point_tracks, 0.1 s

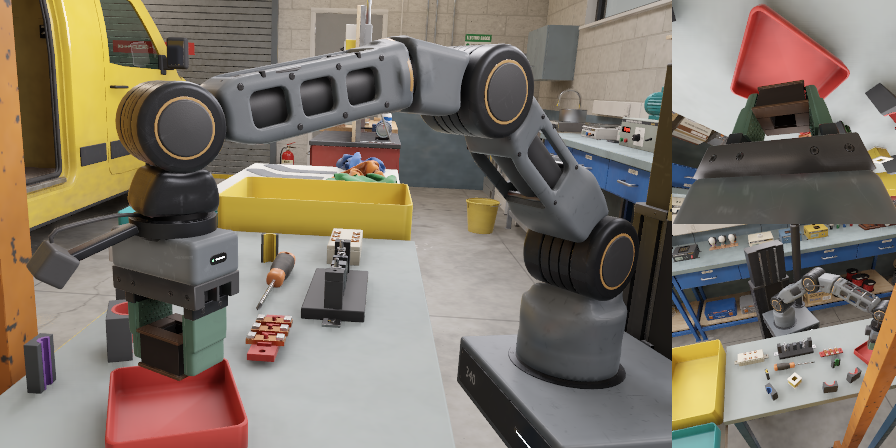R -136 105 514, -3 97 22, -85 -14 50, 49. Base. Camera 298, 4 -97 -22
0: (172.6, 208.3, 0.488)
1: (207.5, 354.2, 0.497)
2: (149.5, 334.9, 0.532)
base: (0.000, 0.000, 0.000)

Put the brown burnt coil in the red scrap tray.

0: (171.9, 211.9, 0.489)
1: (203.1, 356.3, 0.500)
2: (152.0, 339.1, 0.531)
